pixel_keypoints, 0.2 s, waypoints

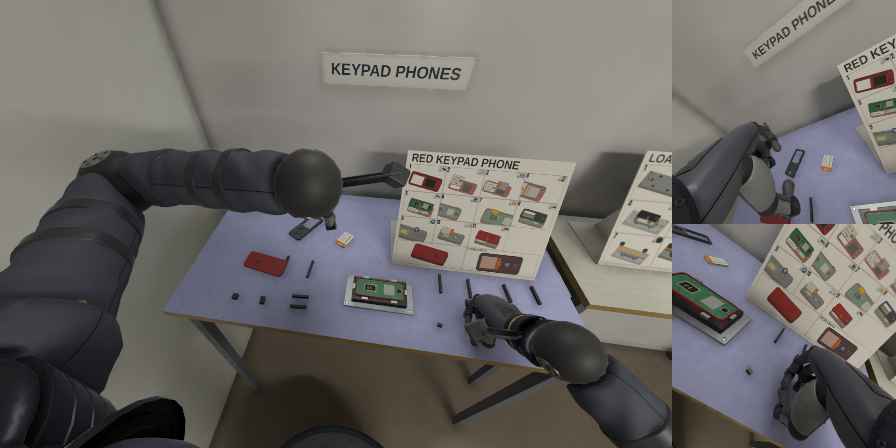R 280 221 549, -10 69 72, 14 -71 69, 0, tips 17 35 106, 19 55 108, 6 43 71, -10 40 63, -21 39 57. L -12 -32 495, 7 51 86, 12 85 -52, 28, tips 16 -17 107, 16 -77 108, 6 -44 74, -10 -40 66, -22 -39 59. Base. Head 17 45. Camera 553, 0 -70 -71

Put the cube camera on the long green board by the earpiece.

Rt501503500i500497498m500500498r500500498l500500499 L485406500494491497491457503t500500500i500500500m500500500r500500500l500500500
